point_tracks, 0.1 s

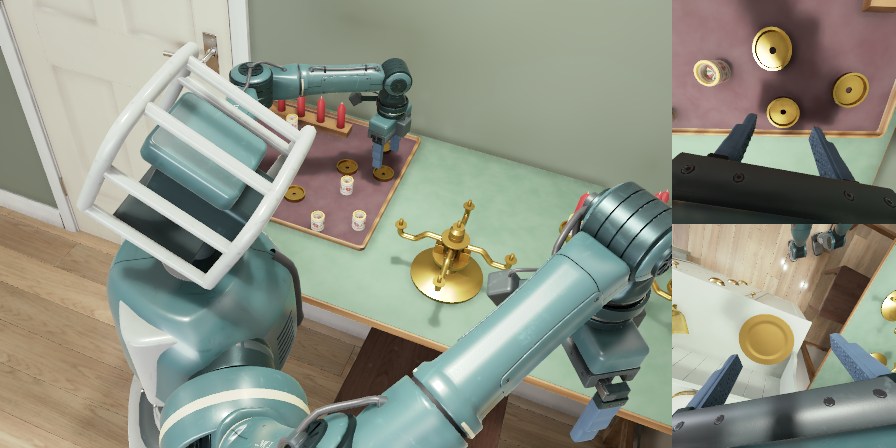R 222 152 661, -4 70 71, -20 -70 68, 110. L 116 -162 1527, -4 70 71, 56 -57 59, 66. Base. Camera 1040, 4 -70 -71
0: (595.2, 300.3, 0.576)
1: (586.1, 434.0, 0.617)
2: (530.1, 321.9, 0.706)
10: (390.2, 110.6, 1.442)
11: (394.5, 143.8, 1.553)
12: (375.2, 162.8, 1.502)
base: (0.000, 0.000, 0.000)

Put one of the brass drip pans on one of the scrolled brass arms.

10: (390.1, 114.2, 1.448)
11: (394.3, 147.0, 1.559)
12: (375.1, 166.1, 1.508)
